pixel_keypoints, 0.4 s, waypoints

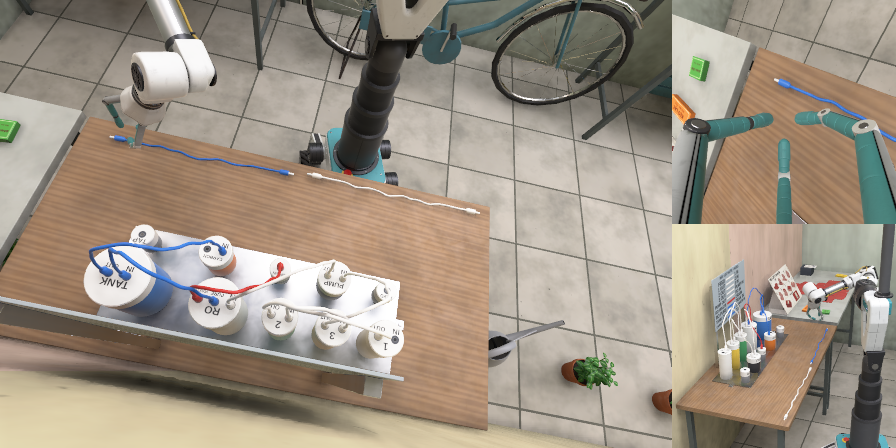R -500 -228 866, -62 13 77, 72 48 50, 30, tips 0 -21 199, 19 11 200, -19 11 200. Base. Camera 909, 13 -38 -92

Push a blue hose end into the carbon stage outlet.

R317325625286338588302353591t500500500i500500500m500500500 B500500500
